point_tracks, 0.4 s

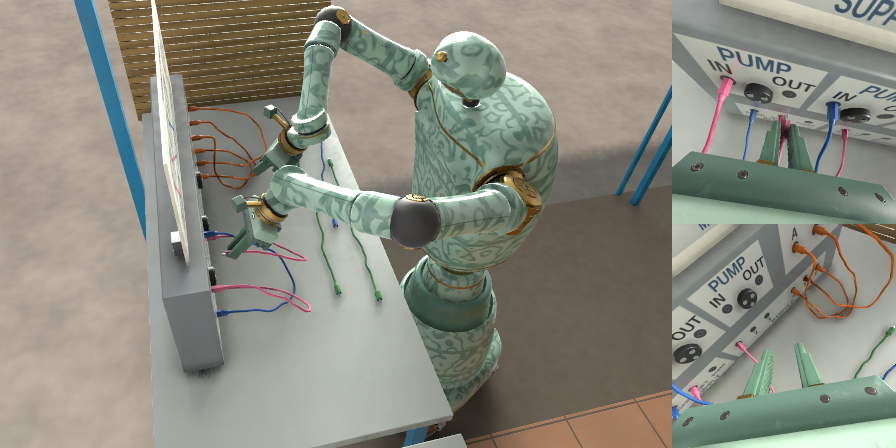R -184 -144 1427, -62 35 70, 37 -65 66, 31. L -224 57 1270, -64 64 43, -24 -70 67, 12. Base. Camera 1157, 3 -70 -71
0: (288.0, 142.8, 1.343)
1: (255.8, 170.7, 1.411)
2: (265.2, 158.7, 1.444)
10: (265.4, 214.0, 1.218)
11: (232.2, 243.9, 1.280)
12: (234.0, 254.4, 1.259)
base: (0.000, 0.000, 0.000)

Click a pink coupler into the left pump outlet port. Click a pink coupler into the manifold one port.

0: (287.8, 142.9, 1.344)
1: (255.7, 170.8, 1.411)
2: (265.0, 158.8, 1.444)
10: (251.4, 216.8, 1.210)
11: (219.4, 248.7, 1.269)
12: (220.4, 255.5, 1.255)
